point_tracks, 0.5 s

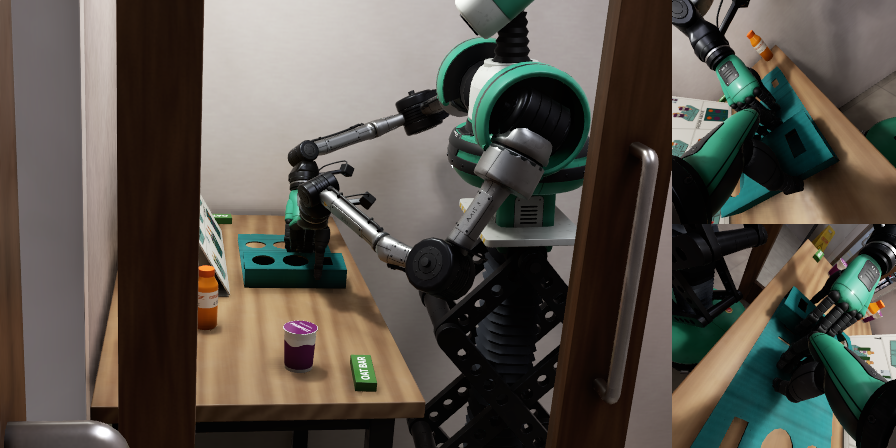R -64 63 2119, -9 93 37, 12 38 -92, 14, tips 15 32 124, 21 61 125, 4 62 125, -12 62 122, -28 64 109. L -43 86 1985, -6 95 31, 13 32 -94, 82, tips 14 3 124, 21 -93 126, 4 -94 125, -13 -92 121, -28 -92 108. Base. Camera 699, 6 -95 -29
0: (310.5, 201.0, 2.075)
1: (305.6, 247.9, 2.135)
2: (307.0, 254.1, 2.103)
3: (0.015, 0.032, 0.124)
4: (0.021, 0.061, 0.125)
5: (0.004, 0.062, 0.125)
6: (-0.012, 0.062, 0.122)
7: (-0.028, 0.064, 0.109)
10: (317.5, 209.3, 1.947)
11: (317.3, 272.6, 1.937)
12: (312.1, 255.3, 2.033)
13: (0.014, 0.003, 0.124)
14: (0.021, -0.093, 0.126)
15: (0.004, -0.094, 0.125)
16: (-0.013, -0.092, 0.121)
17: (-0.028, -0.092, 0.108)
base: (0.000, 0.000, 0.000)

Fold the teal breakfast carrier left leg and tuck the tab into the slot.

0: (310.6, 205.6, 2.077)
1: (305.4, 251.2, 2.143)
2: (307.2, 259.6, 2.101)
4: (0.022, 0.082, 0.128)
5: (0.004, 0.061, 0.126)
7: (-0.027, 0.064, 0.109)
10: (316.3, 210.3, 1.952)
11: (316.5, 272.1, 1.947)
12: (312.0, 258.0, 2.029)
13: (0.015, -0.007, 0.125)
14: (0.021, -0.092, 0.126)
15: (0.004, -0.093, 0.125)
16: (-0.012, -0.089, 0.121)
17: (-0.028, -0.092, 0.109)
